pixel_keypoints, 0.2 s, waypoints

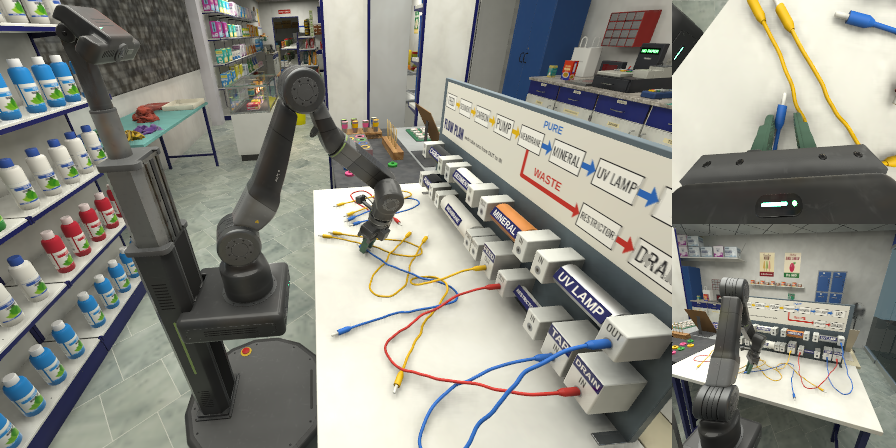R 102 76 1086, -22 69 69, 66 -41 63, 27. Base. Camera 635, -5 -86 -51

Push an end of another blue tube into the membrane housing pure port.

R540496501527535508531531494 B500500500
